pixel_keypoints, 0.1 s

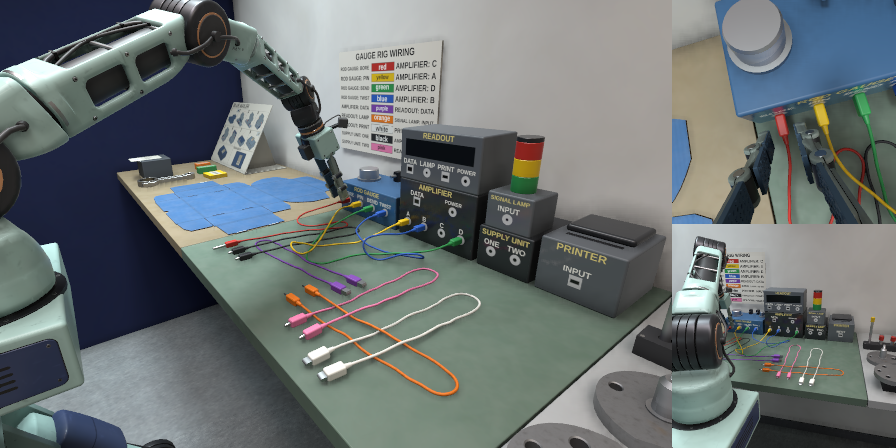R 6 -90 1068, 35 77 53, 58 27 -77, 28. Base. Camera 355, -3 -94 -35

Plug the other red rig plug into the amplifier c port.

R478385481489440483499445483 B500500500
